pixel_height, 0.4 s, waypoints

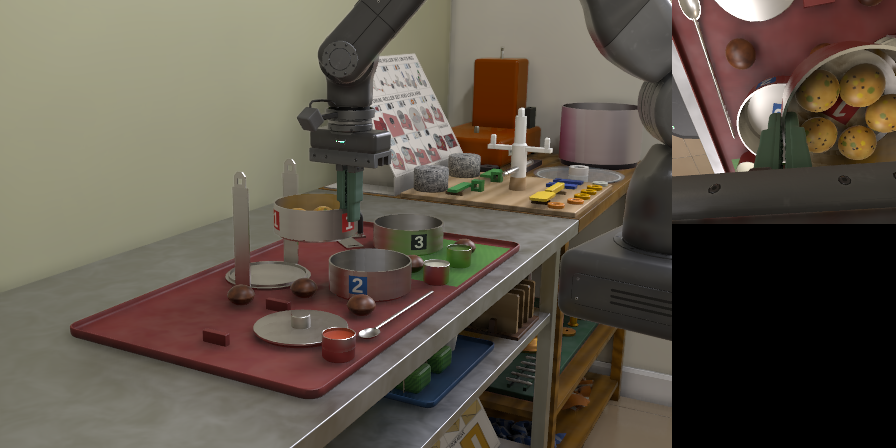R 20 272 1160, 0 100 0, -82 0 57, 3. Base. Camera 406, 0 24 97, 100 0 0

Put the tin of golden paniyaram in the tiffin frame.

R322224106501511500497 B500500500
